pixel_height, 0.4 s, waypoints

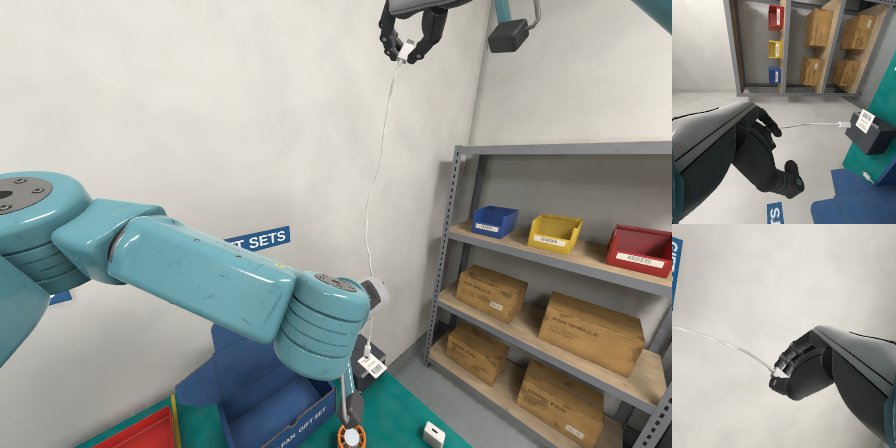R 110 -157 425, 11 32 94, -89 -38 24, 12, tips 16 34 124, 21 60 125, 4 61 125. L 25 265 340, -29 70 66, -82 18 -55, 28, tips 16 -17 107, 16 -77 108, 6 -44 74. Base. Head 6 17. Camera 652, 0 29 96, 100 0 0

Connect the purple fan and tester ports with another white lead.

R404051810500500500488t501516495i499491497m500493497 L358331336534532519499t500500500i500499500m500500500 B500500500 E501501
